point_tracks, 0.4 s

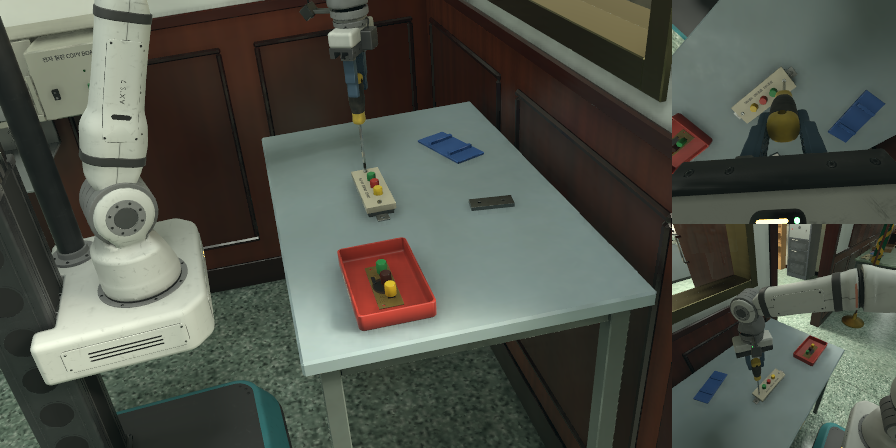R 42 -264 1294, 12 85 52, 40 -52 76, 31. Base. Camera 1414, -12 -85 -51
0: (349.7, 23.5, 1.232)
1: (351.6, 90.8, 1.274)
2: (361.6, 81.2, 1.313)
base: (0.000, 0.000, 0.000)

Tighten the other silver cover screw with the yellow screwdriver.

0: (349.4, 22.8, 1.236)
1: (362.3, 87.8, 1.281)
2: (351.2, 82.7, 1.313)
